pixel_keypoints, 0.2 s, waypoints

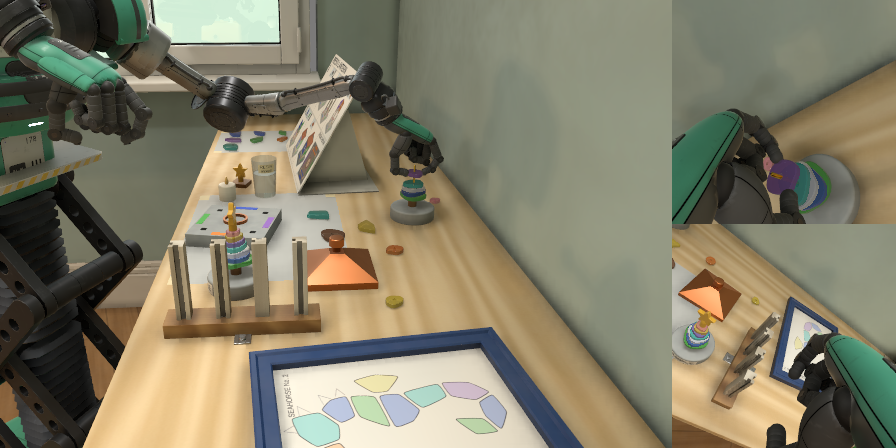R -290 -95 716, -1 92 40, 100 0 2, 30, tips 16 16 107, 16 78 108, 6 44 74, -10 40 66, -22 39 59. L 161 -97 1184, 0 92 40, -96 10 -24, 16, tips 17 -25 107, 17 -67 108, 6 -45 65, -10 -42 58, -22 -41 52. Base. Camera 1268, 0 -92 -40

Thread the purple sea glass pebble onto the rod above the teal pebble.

R251235500t500499500i500500500m500500499r500500500l500500500 L580346502572433503582431500t500497499i501505498m500500500r499501500l500500500 B500500500
